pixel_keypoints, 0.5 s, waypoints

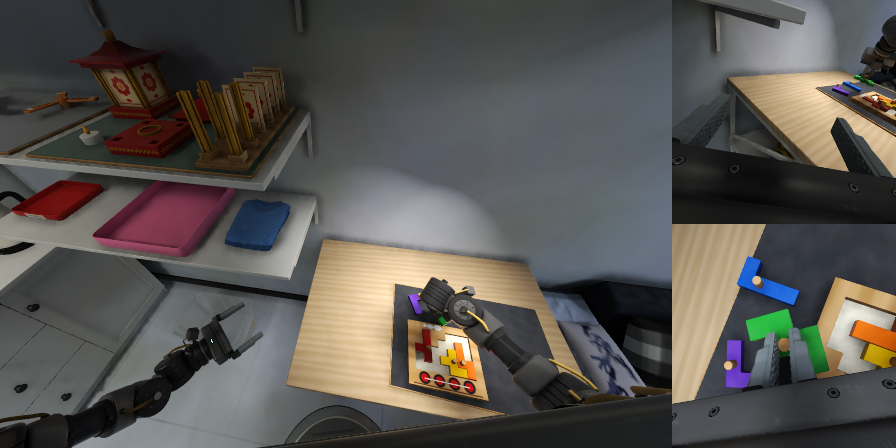R 379 291 797, 48 46 75, 37 67 -64, 12. L -269 299 718, 75 -42 51, 66 56 -50, 110. Base. Camera 883, 0 -70 -72

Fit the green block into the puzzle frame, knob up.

R611632460606629477612636490 B500500500
